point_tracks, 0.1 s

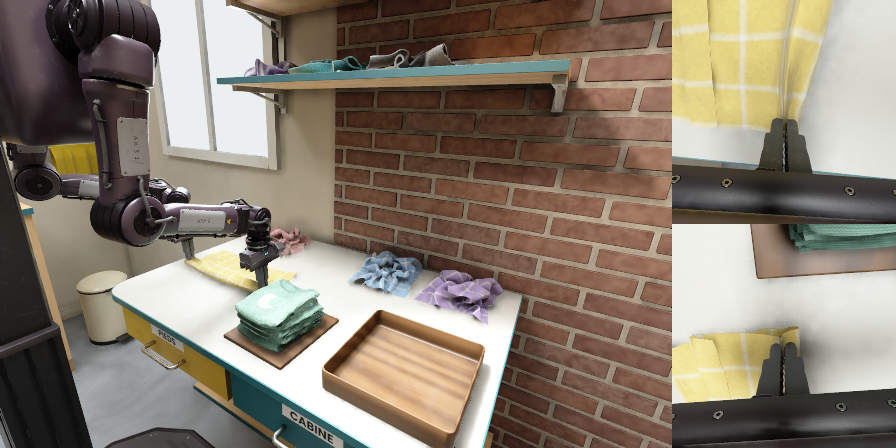R -216 179 1007, 2 93 36, -56 31 -77, 2. L -512 111 1196, 2 93 36, -56 31 -77, 2. Base. Camera 530, 1 -95 -32
0: (258.0, 246.6, 0.963)
1: (264.7, 281.8, 1.015)
2: (259.3, 285.1, 0.998)
10: (182.7, 222.9, 1.152)
11: (186.2, 255.9, 1.187)
12: (191.7, 253.5, 1.204)
base: (0.000, 0.000, 0.000)

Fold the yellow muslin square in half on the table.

0: (257.5, 236.8, 0.954)
1: (266.1, 271.4, 1.012)
2: (261.3, 274.7, 0.997)
10: (181.8, 214.5, 1.143)
11: (187.7, 247.2, 1.186)
12: (192.7, 244.7, 1.201)
